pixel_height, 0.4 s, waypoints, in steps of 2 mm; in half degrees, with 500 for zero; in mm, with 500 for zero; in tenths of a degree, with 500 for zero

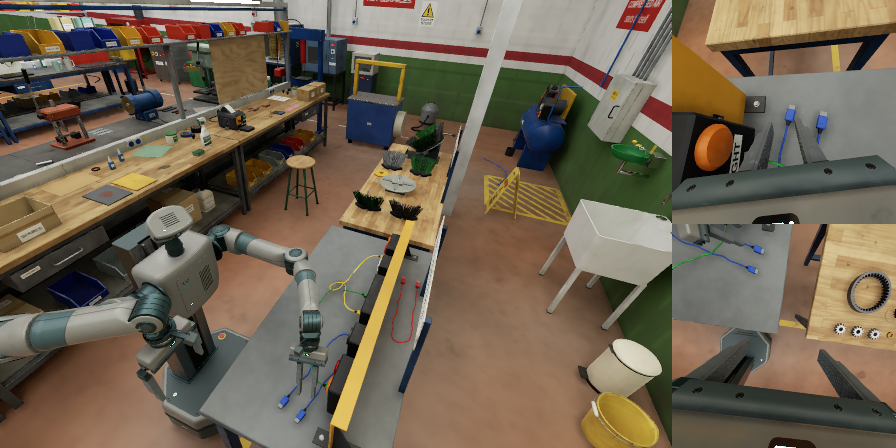R -390 846 430, 0 100 0, -37 0 -93, 128. L -50 1111 505, -3 86 -50, -97 9 22, 40. Base. Camera 1210, 3 59 81, 100 -5 0

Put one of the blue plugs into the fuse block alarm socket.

R180371182500500500500 L303399037499529498500 B500500500
